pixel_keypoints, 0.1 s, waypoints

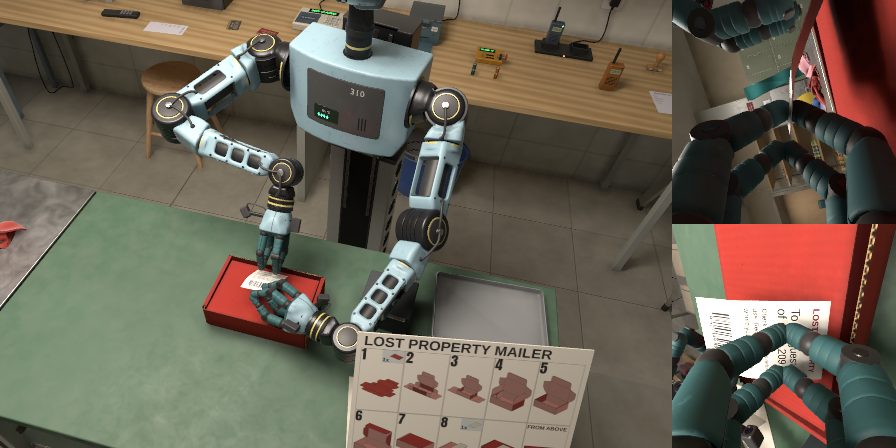R -154 98 1185, -19 97 16, 17 -13 98, 0, tips 18 -3 130, 19 6 131, -19 4 131, -19 -5 131. L -162 149 1106, -85 -41 34, -20 83 52, 0, tips 18 9 129, 19 -2 129, -19 -5 131, -19 5 131. Base. Camera 1882, 5 -67 -74

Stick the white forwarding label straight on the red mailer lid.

R441505511431580511433578510t500523485i500465474m500466473r500535473 L471638504425603504427593504t500492497i500512493m500519489r500481490 B500500500
